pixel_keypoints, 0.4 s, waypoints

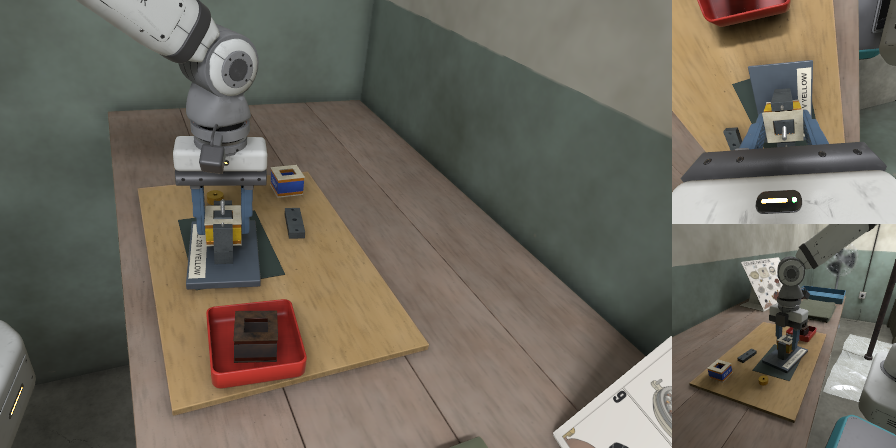R -154 -1 688, -10 82 56, -98 2 -20, 48. Camera 1305, 10 -82 -56

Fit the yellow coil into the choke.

R385381501416498503358500500
